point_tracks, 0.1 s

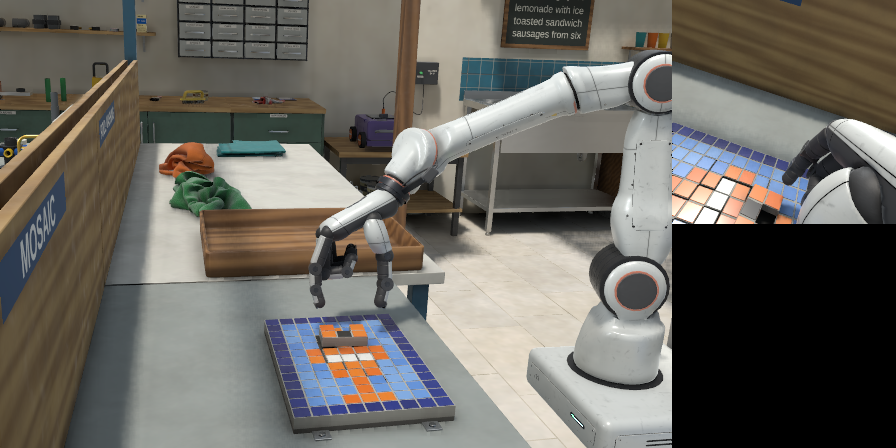R 24 125 1242, 0 100 -7, -99 -1 -15, 56, tips 21 13 177, 22 119 178, 9 62 103, -14 57 92, -30 56 83. Base. Camera 549, 4 -96 -27
0: (348.8, 226.3, 1.250)
1: (370.4, 295.6, 1.248)
2: (326.8, 295.7, 1.236)
3: (0.021, 0.013, 0.177)
4: (0.022, 0.119, 0.178)
5: (0.009, 0.062, 0.103)
6: (-0.014, 0.057, 0.092)
7: (-0.030, 0.056, 0.083)
base: (0.000, 0.000, 0.000)

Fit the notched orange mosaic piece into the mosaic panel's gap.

0: (349.0, 226.3, 1.250)
1: (372.5, 295.7, 1.248)
2: (324.9, 295.7, 1.235)
3: (0.021, 0.008, 0.177)
4: (0.022, 0.124, 0.178)
5: (0.009, 0.062, 0.106)
6: (-0.014, 0.057, 0.094)
7: (-0.030, 0.056, 0.085)
